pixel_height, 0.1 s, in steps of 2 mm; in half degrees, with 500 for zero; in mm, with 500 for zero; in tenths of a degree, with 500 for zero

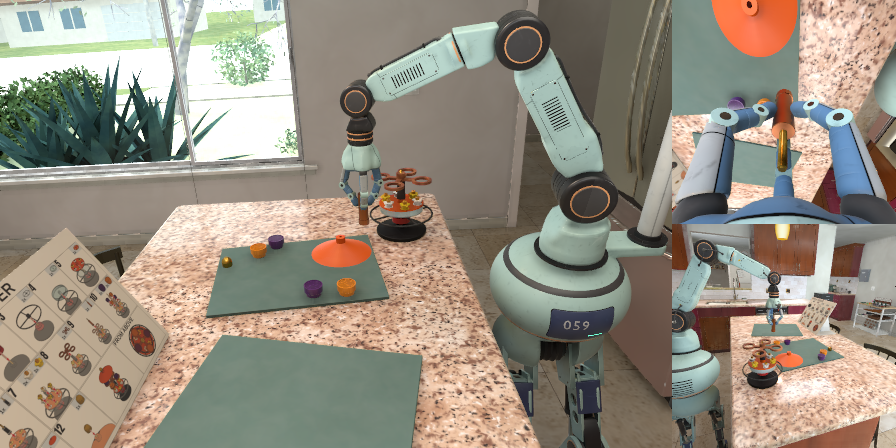R 38 466 1123, 0 100 1, 89 0 -46, 18, tips 0 -17 145, 15 8 145, -14 8 145. Base. Camera 1590, -3 42 91, 100 6 0

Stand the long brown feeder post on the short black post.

R362201562500500500485t500512494i483491490m516490491 B448506500
